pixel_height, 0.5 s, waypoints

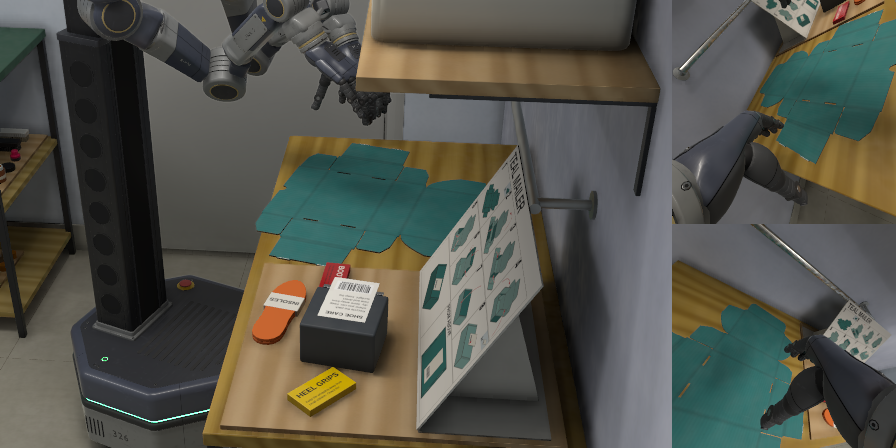R 19 775 1766, 0 100 0, 90 0 -43, 96, tips 15 -12 123, 21 106 124, 4 106 125, -13 107 122, -28 104 102. L 55 890 2055, 5 100 -6, -59 7 81, 96, tips 15 12 123, 21 -106 124, 4 -106 125, -13 -107 122, -28 -104 102. Base. Camera 985, 0 50 86, 100 -1 0

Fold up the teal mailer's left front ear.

R342109211500500500500 L338133063495529498500 B500500500
